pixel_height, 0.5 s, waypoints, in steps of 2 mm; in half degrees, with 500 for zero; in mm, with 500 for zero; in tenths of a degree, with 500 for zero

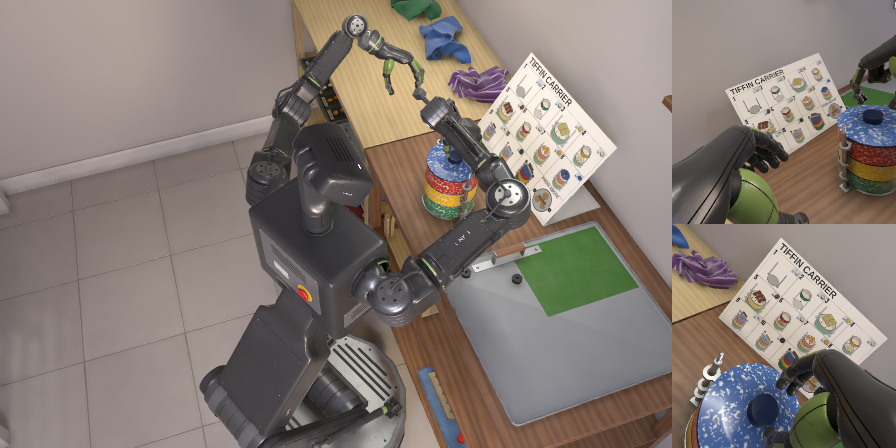R 282 1239 1181, -2 100 3, 87 1 49, 44, tips 15 18 124, 24 77 125, 6 78 125, -10 41 65, -21 39 59. L 153 1218 1408, 19 89 -42, -98 18 -6, 60, tips 15 -9 125, 21 -85 125, 4 -84 125, -12 -85 122, -27 -87 109. Base. Camera 2286, -3 80 60, 100 4 0

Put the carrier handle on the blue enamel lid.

R471163529499463500493t500501500i499498500m500497500r500500501l501500500 L404087534t500500500i500500500m500500500r500500500l500500500 B500500500
